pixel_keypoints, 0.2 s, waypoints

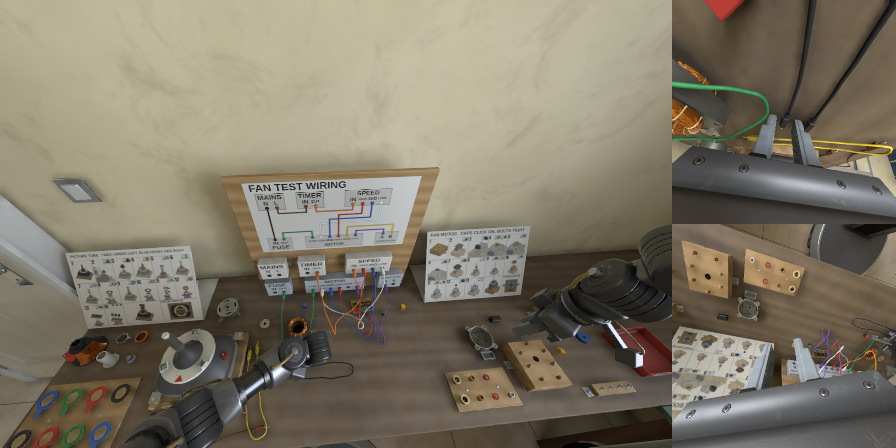R 426 232 508, -12 63 77, -84 36 -42, 28. L -173 467 745, -58 58 58, -7 67 -74, 23. Base. Camera 864, 0 -75 -67

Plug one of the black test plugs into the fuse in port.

R736625499691642500680660499 L465694503447715508449700498 B500500500
